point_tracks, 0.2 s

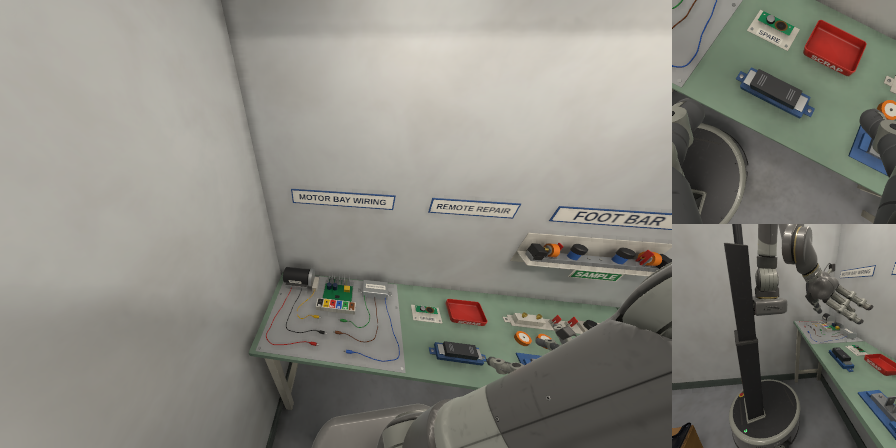R 489 340 590, -15 20 97, 96 -22 19, 136, tips 0 -81 176, 30 125 157, 0 78 179, -30 125 157. Base. Camera 1741, 0 -80 -60
0: (574.6, 372.7, 0.474)
1: (496.4, 362.2, 0.575)
2: (543.8, 342.7, 0.605)
3: (0.000, -0.081, 0.176)
4: (0.030, 0.125, 0.157)
5: (0.000, 0.078, 0.179)
6: (-0.030, 0.125, 0.157)
base: (0.000, 0.000, 0.000)

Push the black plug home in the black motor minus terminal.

0: (575.3, 373.2, 0.473)
1: (499.5, 361.6, 0.576)
2: (542.2, 344.1, 0.602)
3: (0.000, -0.074, 0.176)
4: (0.030, 0.124, 0.157)
5: (0.000, 0.067, 0.178)
6: (-0.030, 0.124, 0.157)
